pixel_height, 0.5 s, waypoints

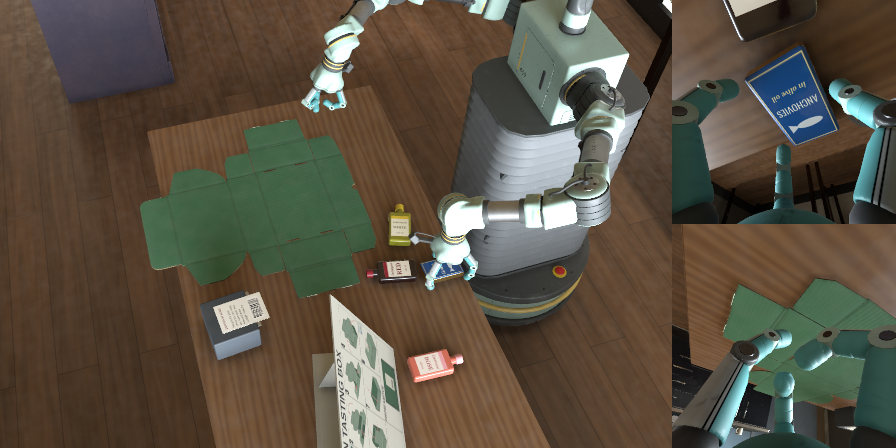R -42 1481 1543, -29 95 -9, 30 0 -95, 9, tips 0 0 146, 16 10 108, -16 9 108. L 288 1559 1041, 0 100 0, -30 0 95, 96, tips 0 56 147, 48 -28 147, -48 -28 147. Base. Camera 1586, 1 80 61, 100 -1 0

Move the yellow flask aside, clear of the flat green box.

R316107105500500500499t500499501i500500500m500500500 L435250064500467500505t500502500i502498500m498499500 B500500500
